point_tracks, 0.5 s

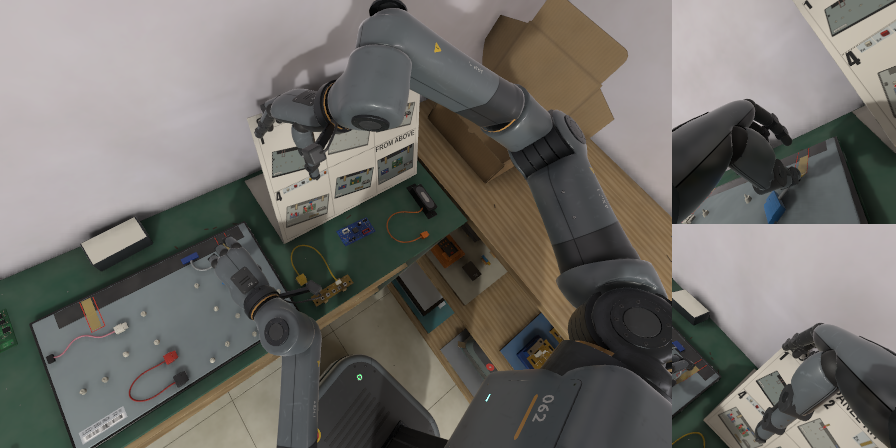R -78 -124 559, -18 42 89, -72 -67 17, 96, tips 17 -13 122, 29 106 124, 6 107 125, -18 107 121. L -214 63 692, -48 -14 86, 49 78 39, 19, tips 17 -21 124, 25 -68 125, 6 -44 75, -13 -40 67. Base. Camera 733, 18 -42 -89
0: (293.3, 93.6, 0.453)
1: (313.0, 171.1, 0.549)
2: (264.2, 127.3, 0.569)
3: (0.017, -0.013, 0.122)
4: (0.029, 0.106, 0.124)
5: (0.006, 0.107, 0.125)
6: (-0.018, 0.107, 0.121)
10: (245.8, 268.1, 0.588)
11: (236.7, 260.3, 0.700)
12: (225.3, 246.4, 0.685)
13: (0.017, -0.021, 0.124)
14: (0.025, -0.068, 0.125)
15: (0.006, -0.044, 0.075)
16: (-0.013, -0.040, 0.067)
base: (0.000, 0.000, 0.000)

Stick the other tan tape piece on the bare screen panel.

0: (293.2, 93.6, 0.453)
1: (312.9, 171.1, 0.550)
2: (264.1, 127.2, 0.570)
10: (248.7, 271.2, 0.592)
11: (238.7, 262.4, 0.703)
12: (228.3, 249.6, 0.689)
13: (0.017, -0.024, 0.124)
14: (0.025, -0.069, 0.125)
15: (0.006, -0.044, 0.074)
